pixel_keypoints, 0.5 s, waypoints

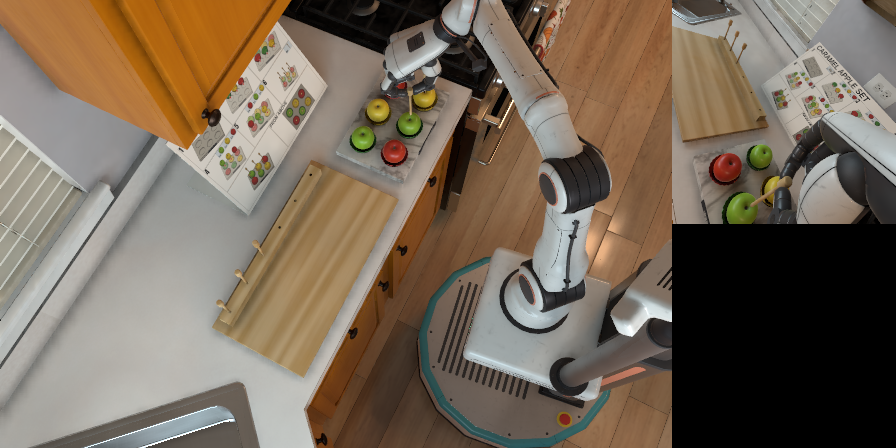R 170 -307 1475, 8 36 93, -98 17 2, 0, tips 24 50 154, 26 79 157, 9 64 89, -14 61 79, -31 59 72. Base. Camera 1460, -8 -35 -93

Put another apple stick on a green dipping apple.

R572272522574314521567316521t501511496i502489494m500500500r500500500l501500500
